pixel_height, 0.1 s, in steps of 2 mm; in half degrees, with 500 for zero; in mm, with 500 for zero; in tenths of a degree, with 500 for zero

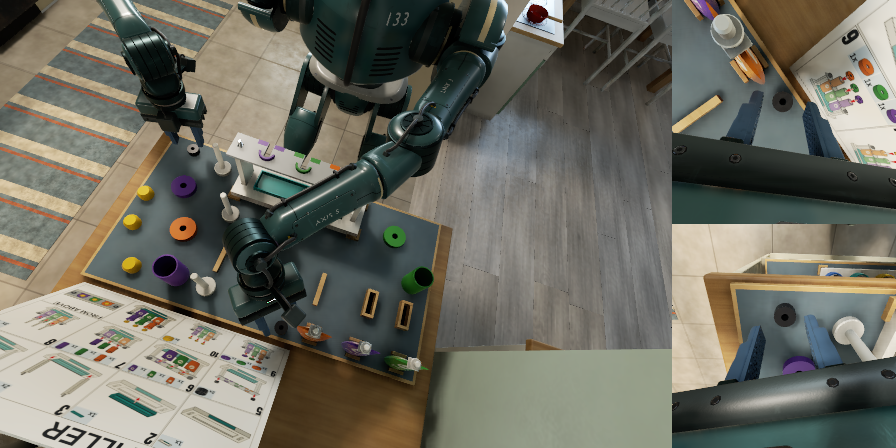R -251 597 444, 0 100 0, 100 0 -3, 44. L -18 592 54, 20 90 -39, -90 1 -44, 44. Base. Camera 1416, 13 91 39, 99 -14 0

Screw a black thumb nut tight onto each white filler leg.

R186138410 L278321411499500500500 B500500500
